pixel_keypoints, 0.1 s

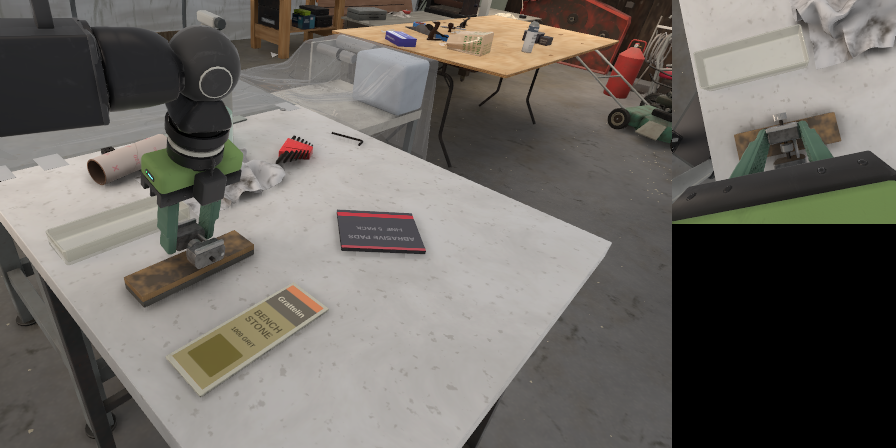R -206 15 623, -28 69 67, 68 -34 64, 47. Camera 433, 10 -83 -55

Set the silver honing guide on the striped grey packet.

R370414511346521520380502503
